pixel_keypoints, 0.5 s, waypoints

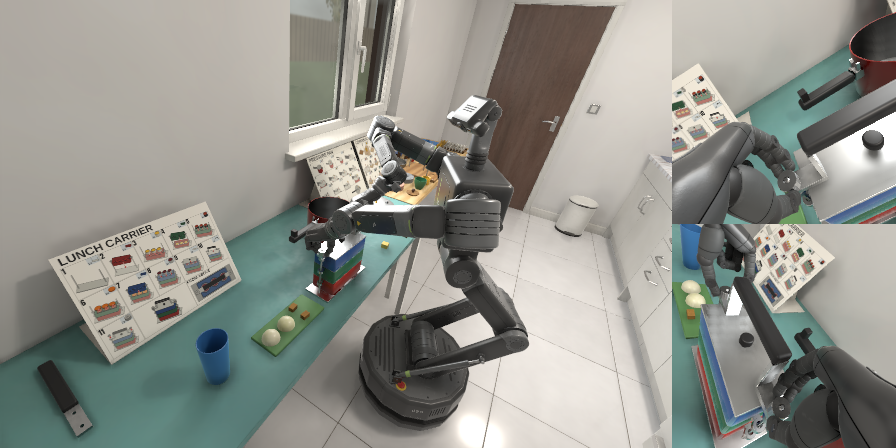R 84 1 1126, -11 93 35, -99 -6 -14, 21, tips 15 28 124, 23 64 125, 7 64 125, -10 40 66, -21 39 59. L -43 85 970, -2 76 65, 81 39 -44, 20, tips 15 -30 124, 23 -64 125, 6 -65 125, -10 -41 66, -21 -39 60. Base. Camera 764, 9 -85 -51

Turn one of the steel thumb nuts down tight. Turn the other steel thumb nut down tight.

R528453498524500496519498504t503531488i498487495m499487493r500500495l500500495 L483494504488541502484535498t503470488i498516494m499515493r500500495l501499495
